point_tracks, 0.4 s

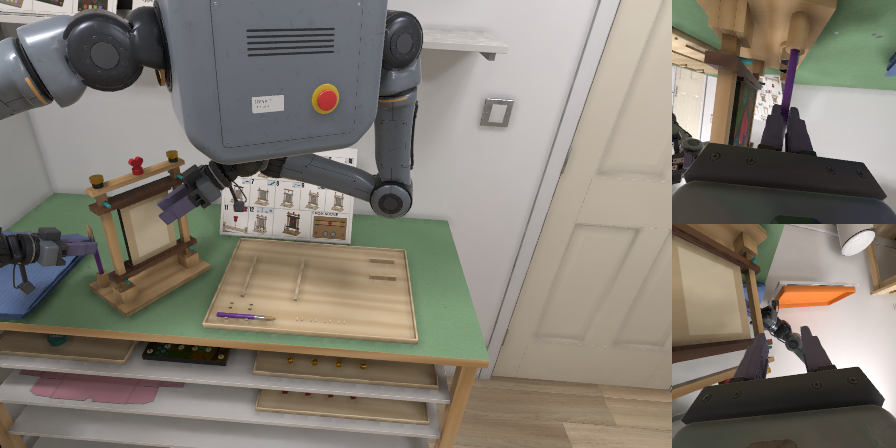R -374 -29 978, -82 57 -3, 38 49 -78, 46. L -605 54 1088, 53 -1 85, -80 -35 49, 11. Base. Camera 1593, 5 -85 -52
0: (210.5, 178.9, 0.982)
1: (164.3, 203.1, 1.004)
2: (166.7, 217.3, 0.952)
10: (33.9, 247.8, 0.986)
11: (84.7, 242.8, 1.096)
12: (91.3, 247.6, 1.080)
base: (0.000, 0.000, 0.000)

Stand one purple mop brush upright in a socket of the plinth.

0: (210.4, 178.8, 0.982)
1: (164.2, 203.0, 1.004)
2: (166.6, 217.2, 0.952)
10: (34.4, 248.9, 0.988)
11: (86.2, 244.7, 1.094)
12: (90.4, 247.8, 1.085)
